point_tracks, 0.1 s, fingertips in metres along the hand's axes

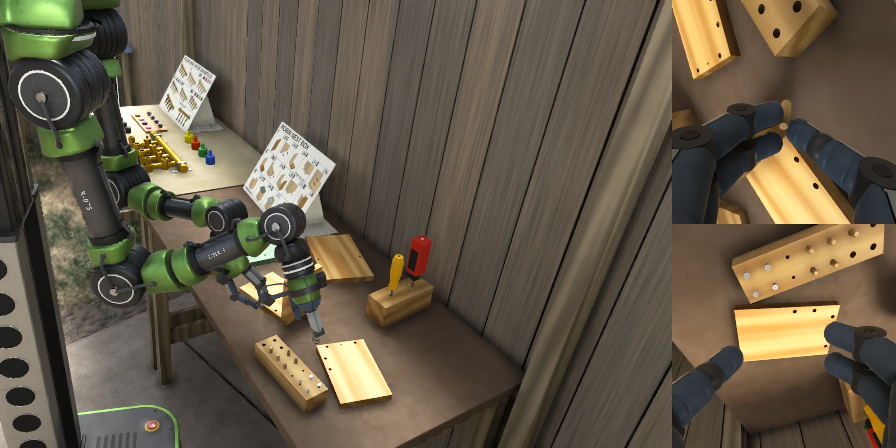R -55 206 1106, 6 74 67, -41 -60 69, 55, tips 0 -37 145, 12 35 147, -12 35 146. L -196 193 1341, 52 81 26, -83 43 35, 1, tips 0 10 145, 12 -9 147, -12 -8 146. Base. Camera 1781, 11 -87 -48
0: (302.3, 284.8, 1.025)
1: (315.4, 336.7, 1.081)
2: (301.6, 310.3, 1.132)
3 thumb: (0.000, -0.037, 0.145)
4 index: (0.012, 0.035, 0.147)
5 middle: (-0.012, 0.035, 0.146)
10: (228.3, 262.5, 1.309)
11: (252.8, 302.1, 1.345)
12: (259.5, 298.9, 1.337)
13 thumb: (0.000, 0.010, 0.145)
14 index: (0.012, -0.009, 0.147)
15 middle: (-0.012, -0.008, 0.146)
base: (0.000, 0.000, 0.000)

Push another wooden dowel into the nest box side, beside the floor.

0: (302.2, 284.8, 1.025)
1: (315.4, 336.8, 1.081)
2: (301.6, 310.2, 1.132)
10: (229.9, 260.7, 1.327)
11: (253.5, 301.6, 1.352)
12: (258.5, 299.8, 1.340)
13 thumb: (0.000, 0.009, 0.145)
14 index: (0.012, -0.008, 0.146)
